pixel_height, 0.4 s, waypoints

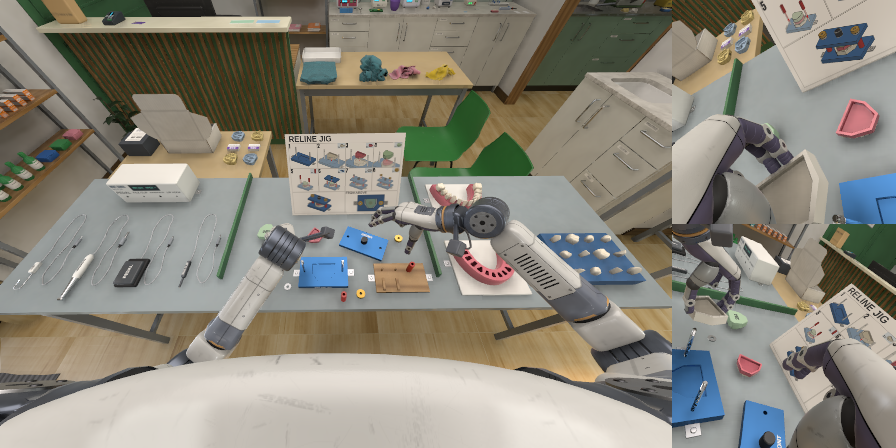R 146 505 322, -32 95 2, -76 -27 59, 96, tips 15 -12 123, 23 106 124, 6 106 125, -10 40 66, -21 39 60. L -131 583 325, -1 100 1, 36 1 -93, 54, tips 15 -12 124, 24 -80 126, 7 -80 125, -10 -43 56, -22 -42 51. Base. Head 0 54. Camera 712, 0 81 58, 100 0 0

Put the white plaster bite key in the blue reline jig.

R390235208t500500500i500500500m500500500r500500501l500500500 L317252140499534500485t502477496i499510499m499511498r500500500l501500500 B500500500 E500500
